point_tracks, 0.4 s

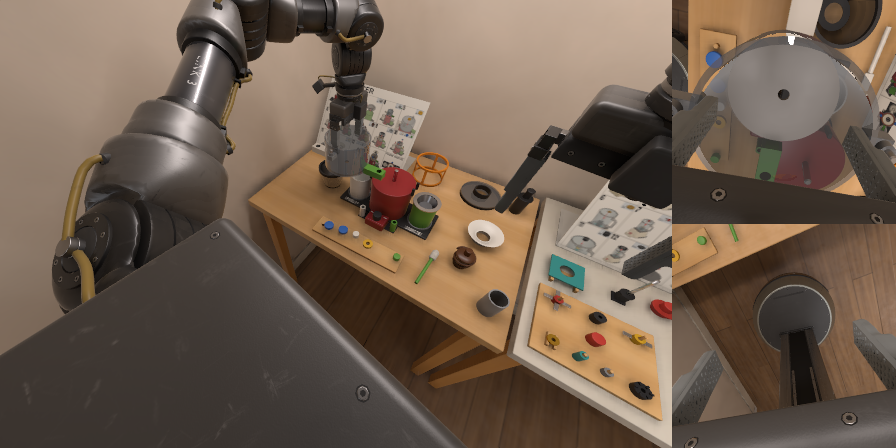R 239 6 252, 0 62 78, 73 53 -42, 110. L 33 -244 703, 0 62 79, 57 -64 51, 106. Base. Head 43 52. Camera 673, 0 -62 -78
0: (703.2, 116.5, 0.158)
1: (501.6, 197.5, 0.279)
2: (645.8, 266.8, 0.224)
10: (348.4, 95.6, 0.609)
11: (358.0, 128.7, 0.735)
12: (334.0, 149.0, 0.672)
base: (0.000, 0.000, 0.000)
head: (0.752, 0.901)

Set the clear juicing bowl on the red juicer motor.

0: (703.9, 116.9, 0.157)
1: (501.7, 197.8, 0.279)
2: (645.9, 267.2, 0.224)
10: (389.5, 93.5, 0.591)
11: (392.5, 127.5, 0.718)
12: (370.3, 149.0, 0.652)
